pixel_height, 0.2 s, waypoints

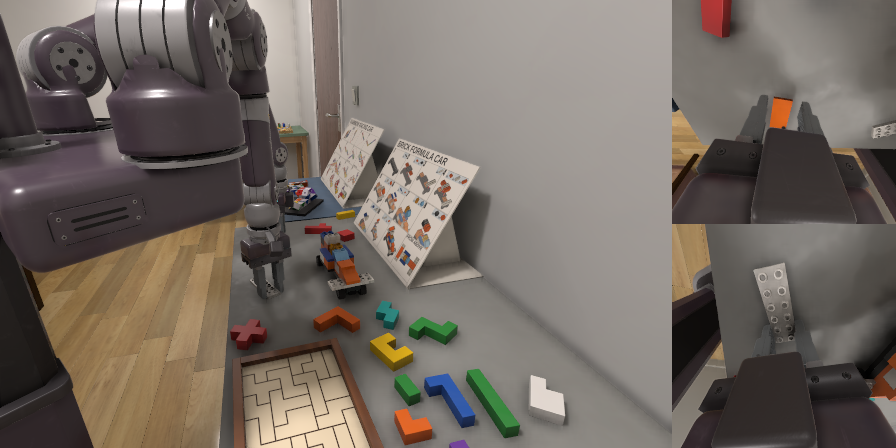R -160 433 722, 0 100 -1, 81 1 58, 31. L -173 404 978, 0 100 0, 6 0 -100, 45. Base. Camera 447, -1 37 93, 100 3 0

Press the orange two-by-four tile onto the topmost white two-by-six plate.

R268275045500500500469 L279231043 B500500500
